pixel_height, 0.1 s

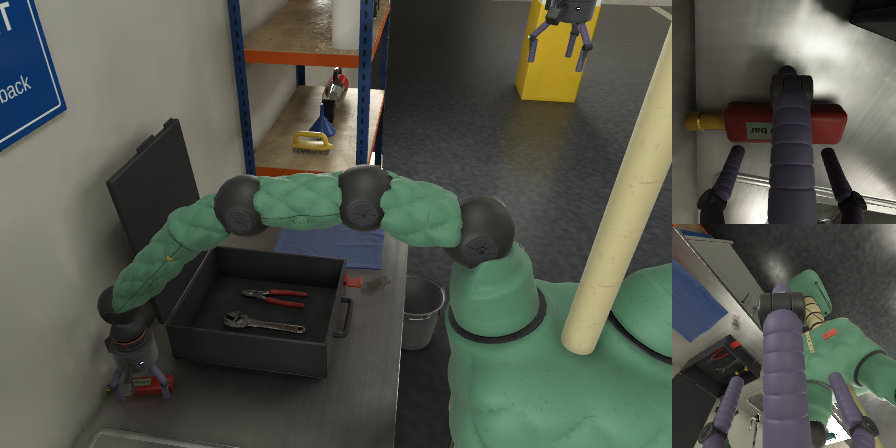R 477 330 1094, 0 100 0, 99 0 -16, 102. L -404 911 709, 0 100 0, 81 0 58, 92. Camera 927, 0 56 83, 100 0 0

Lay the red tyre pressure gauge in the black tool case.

R557063597500500500500 L146387013500500500500
